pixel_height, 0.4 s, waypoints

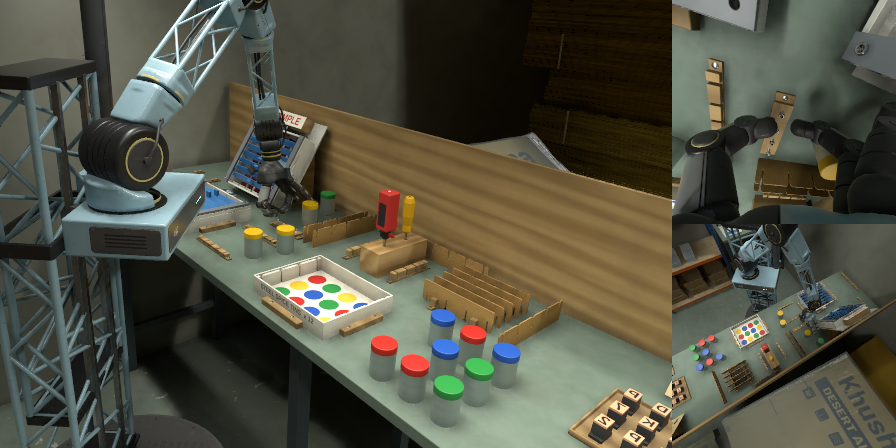R -144 630 1657, 14 99 -6, 59 -4 81, 16, tips 0 -21 158, 30 124 158, 0 18 160, -30 124 157. Base. Camera 672, 2 37 93, 100 -6 0

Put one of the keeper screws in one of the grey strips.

R278218025503500499499t500500500i500502498m500500500r500500500 B500500500
